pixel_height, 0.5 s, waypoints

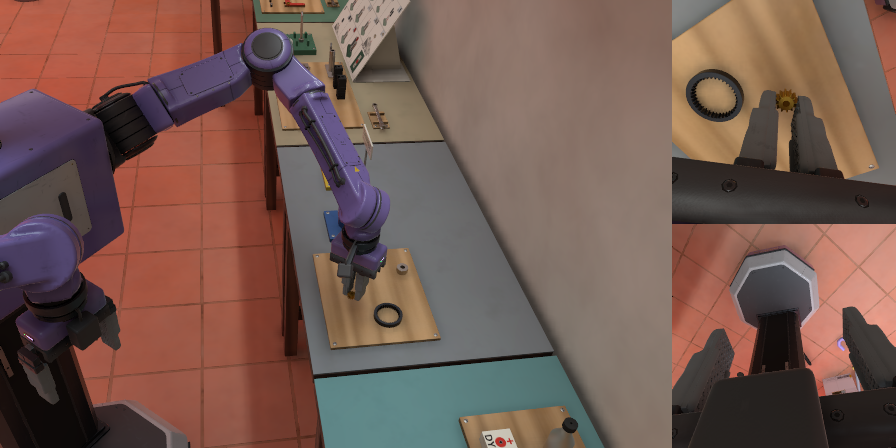R -294 712 507, 0 100 0, -53 0 -85, 94. L 98 892 837, 1 100 0, -87 1 50, 16. Camera 956, 5 65 75, 100 -7 0

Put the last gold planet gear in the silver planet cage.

R079363244500500500500 L352209091500448501493
